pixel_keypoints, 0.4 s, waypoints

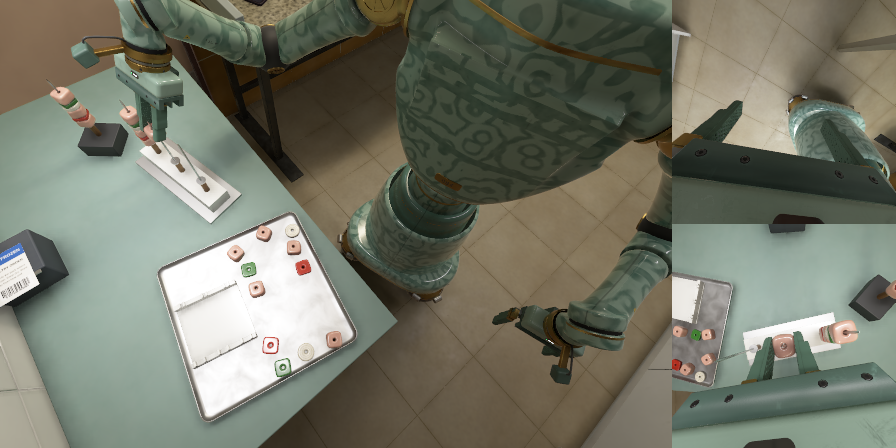R -344 -178 593, -33 68 66, -78 -58 21, 27. L 425 253 720, -5 41 91, -84 -51 18, 110. Base. Camera 1413, 5 -41 -91

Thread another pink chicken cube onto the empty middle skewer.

R332318628342404617329389613 L719657499656641499710690499 B500500500
